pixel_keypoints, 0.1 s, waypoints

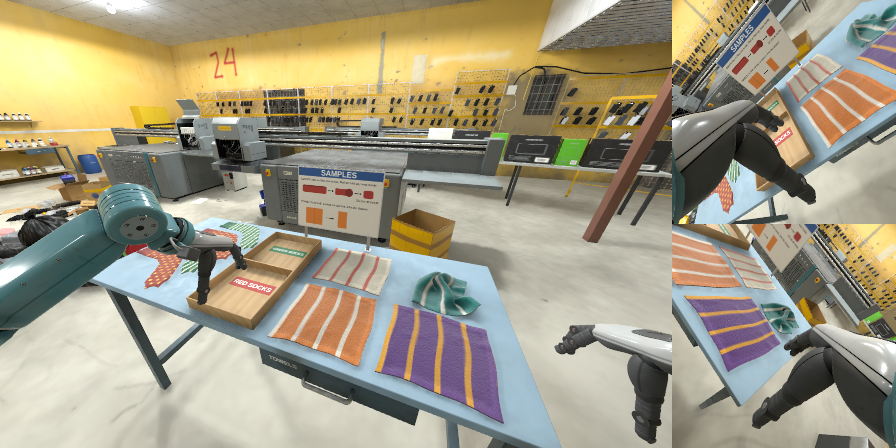R 405 245 345, 0 91 42, 3 -42 91, 96, tips 15 -12 123, 21 106 124, 4 106 125. L -245 122 489, 0 91 42, -29 40 -87, 96, tips 15 12 123, 21 -106 124, 4 -106 125. Base. Head 17 25. Camera 1410, 0 -91 -42

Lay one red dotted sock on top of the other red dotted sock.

R806654495805806503727682500t500500500i500500500m500500500 L375509499367609500405560500 B502506500 E500501
